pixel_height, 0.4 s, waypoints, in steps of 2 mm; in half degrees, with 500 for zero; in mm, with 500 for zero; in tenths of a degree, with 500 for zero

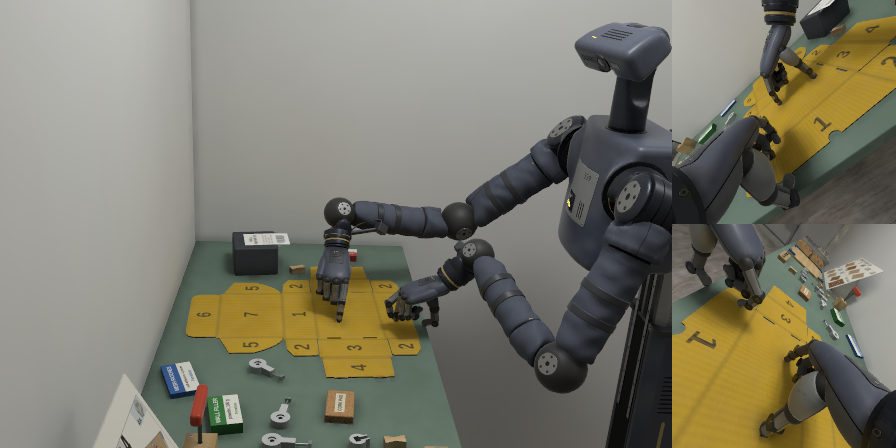R 42 813 1627, -1 100 -3, -5 -3 -100, 67, tips 15 -12 123, 17 97 126, 6 44 74, -10 40 66, -21 39 60. L 197 810 1548, -12 99 1, 99 12 -5, 31, tips 16 -15 108, 16 -79 108, 6 -44 74, -10 -40 66, -21 -39 59. Base. Camera 1678, 1 35 94, 100 -4 0

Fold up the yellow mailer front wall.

R340307432484494500502t502502501i499508498m500500500r500500500l500500500 L408324434500500500500t500500500i500500500r500500500l499500500 B500500500
